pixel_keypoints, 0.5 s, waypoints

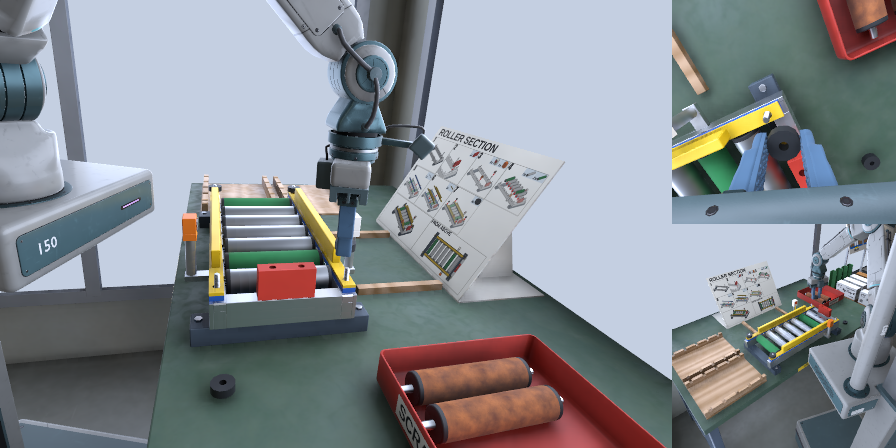R 12 25 579, -8 93 35, -7 34 -94, 29. Base. Camera 367, 9 -93 -34

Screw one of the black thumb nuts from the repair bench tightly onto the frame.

R517426551509536540511554557 B500500500
